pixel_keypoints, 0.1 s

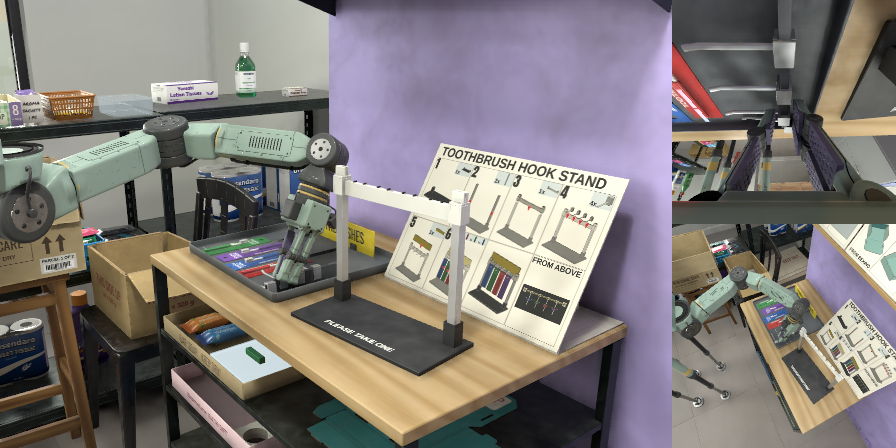R -100 93 1295, -34 94 -2, 60 20 -78, 22. Base. Camera 1350, 0 -96 -29

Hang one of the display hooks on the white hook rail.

R469483500446567493451571506
